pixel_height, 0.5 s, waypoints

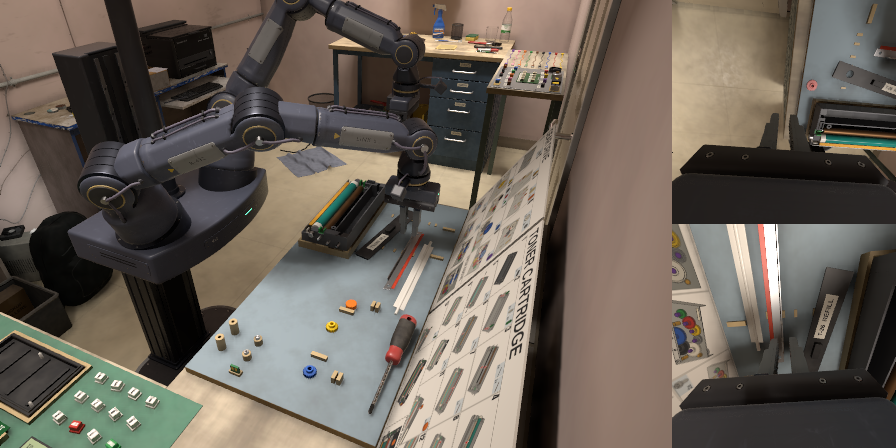R 156 576 843, 1 100 3, -92 0 40, 15. L 168 470 1116, -1 100 0, -41 -1 -91, 14. Base. Camera 636, -1 55 83, 100 2 0

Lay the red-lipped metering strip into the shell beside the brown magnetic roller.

R409236038499502499500 L401138166
